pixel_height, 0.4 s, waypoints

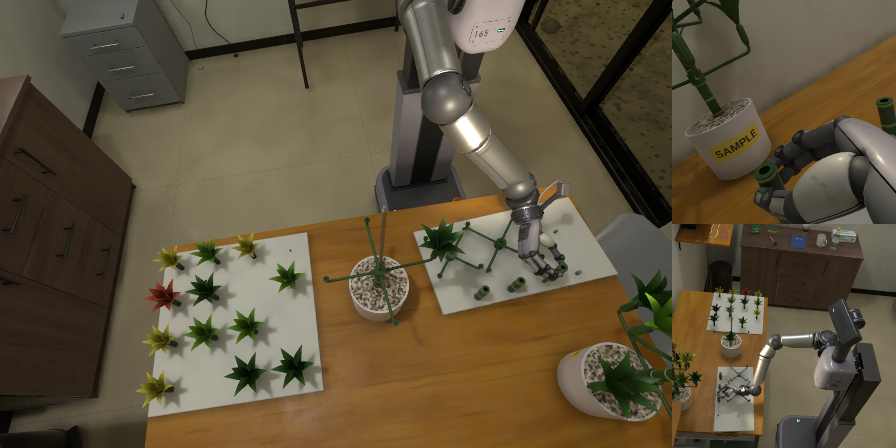R 416 720 254, 67 31 -67, -71 1 -71, 12, tips 13 26 104, 20 52 105, 5 51 106, -8 34 51. Base. Camera 807, -8 88 47, 100 9 0

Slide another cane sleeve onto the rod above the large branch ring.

R560266097500500500488t500508498i499496499m500494498r500501498
